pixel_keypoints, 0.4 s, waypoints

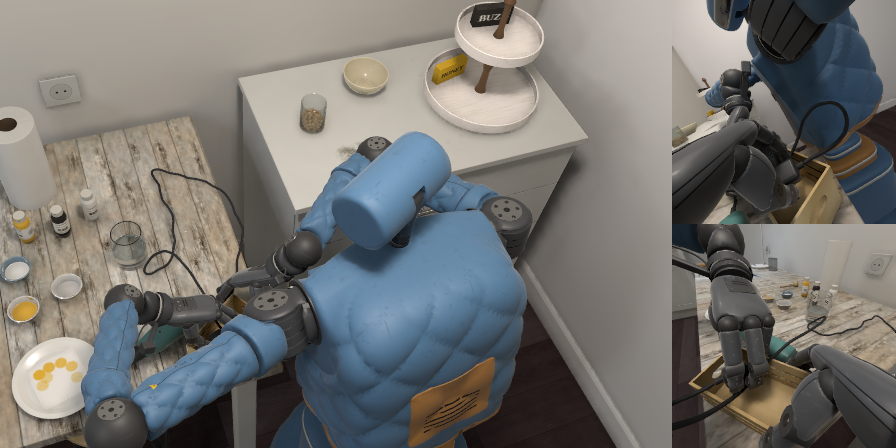R -201 195 1545, -20 91 36, -88 -33 34, 83, tips 17 -3 123, 28 97 125, 6 97 125, -17 97 121. L -239 232 1489, 27 65 71, -87 48 -10, 32, tips 17 -23 124, 26 -72 124, 6 -71 124, -14 -43 56. Camera 1422, 9 -59 -80

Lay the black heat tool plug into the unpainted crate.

R413561501422649502387626499t502530501i499480501m500488500r500495501 L353601475364665476392642477t500507500i500495500m500495500r500502509
